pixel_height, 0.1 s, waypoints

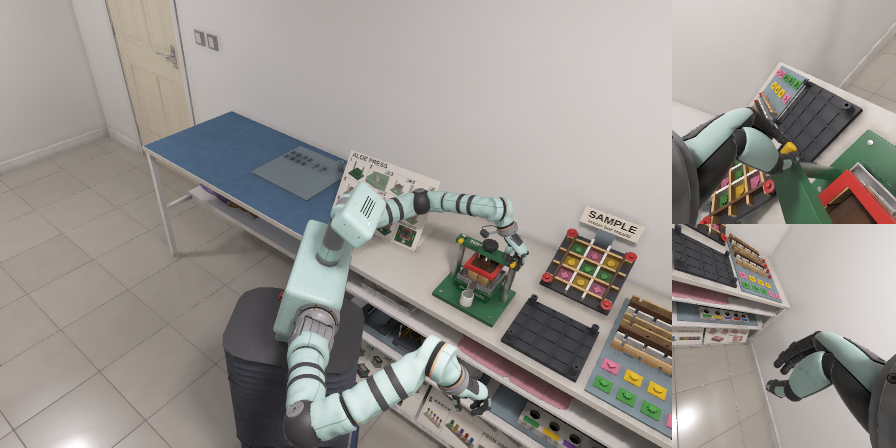R 311 928 566, -1 100 0, 100 1 -7, 17, tips 13 24 105, 20 54 105, 5 54 105. L 613 1029 1147, 4 100 6, -76 -1 65, 4, tips 13 -29 104, 13 -53 105, 6 -38 53. Base. Camera 1240, 2 61 79, 100 -3 0

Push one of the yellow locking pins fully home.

R466406312501500500501t500500500 L512264210500500499505t500504500i500496500m500500500 B500500500
